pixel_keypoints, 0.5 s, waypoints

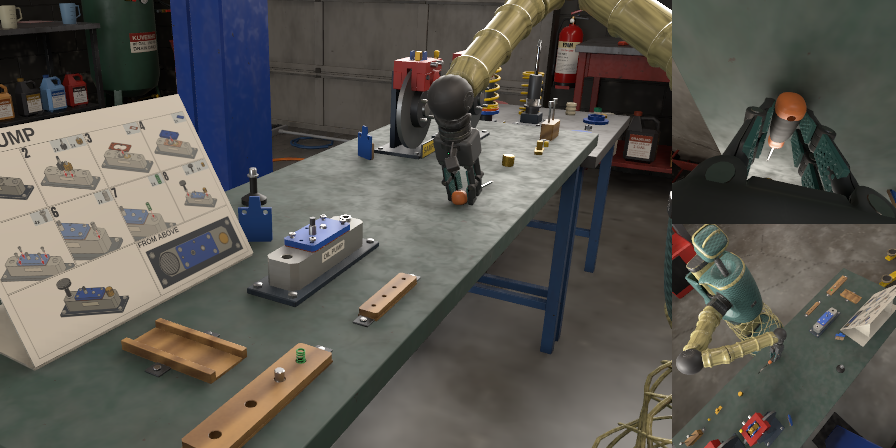R 274 -74 1389, 24 73 64, -82 -20 54, 33. Camera 453, 0 -93 -36

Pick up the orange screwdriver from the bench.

R616341471631418471611412468
